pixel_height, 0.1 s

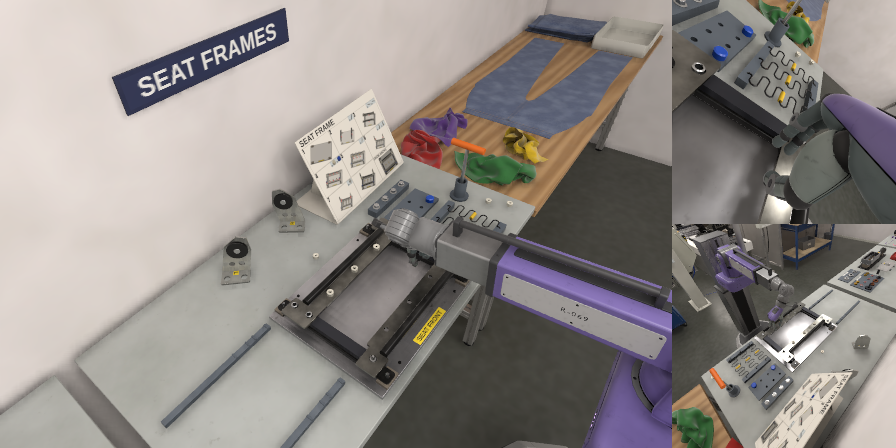R 187 887 819, 0 100 0, 70 0 72, 27, tips 15 27 122, 24 68 123, 7 69 122, -9 32 78, -18 32 70. Base. Camera 999, -3 68 74, 100 4 0

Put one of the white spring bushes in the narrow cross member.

R415255115500495500503t500497500i500503500m500502500r500500500l500500501
